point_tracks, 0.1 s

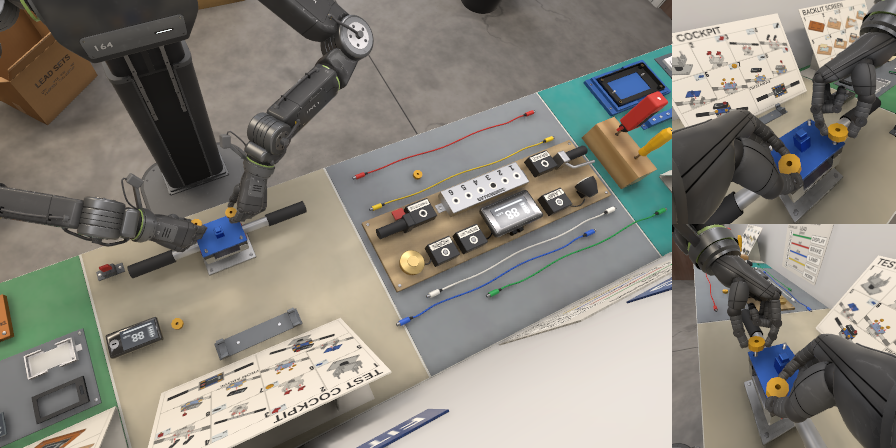R -304 2 922, 9 -8 99, 92 38 -6, 11, tips 13 22 105, 13 55 105, 6 36 60, -8 34 53, -18 33 48. L -230 -26 942, -59 39 71, -17 -92 36, 12, tips 12 -22 105, 13 -56 105, 5 -37 59, -8 -34 52, -18 -33 48. Base. Camera 1015, 9 -39 -92
0: (167.5, 229.2, 0.803)
1: (187.9, 221.4, 0.923)
2: (200.8, 226.9, 0.921)
3: (0.013, 0.022, 0.105)
4: (0.013, 0.055, 0.105)
5: (0.006, 0.036, 0.060)
6: (-0.008, 0.034, 0.053)
7: (-0.018, 0.033, 0.048)
10: (255.5, 186.9, 0.856)
11: (230.2, 204.7, 0.947)
12: (231.4, 217.7, 0.936)
13: (0.012, -0.022, 0.105)
14: (0.013, -0.056, 0.105)
15: (0.005, -0.037, 0.059)
16: (-0.008, -0.034, 0.052)
17: (-0.018, -0.033, 0.048)
base: (0.000, 0.000, 0.000)

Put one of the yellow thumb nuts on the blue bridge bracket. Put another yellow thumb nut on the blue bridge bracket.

0: (167.5, 229.4, 0.804)
1: (190.2, 222.6, 0.924)
2: (198.5, 226.1, 0.922)
3: (0.013, 0.026, 0.104)
4: (0.013, 0.051, 0.104)
5: (0.006, 0.037, 0.060)
6: (-0.009, 0.034, 0.052)
10: (255.5, 186.5, 0.857)
11: (230.6, 206.9, 0.946)
12: (231.4, 215.1, 0.938)
13: (0.014, -0.035, 0.101)
14: (0.015, -0.044, 0.102)
15: (0.005, -0.037, 0.057)
16: (-0.008, -0.034, 0.051)
17: (-0.018, -0.034, 0.047)
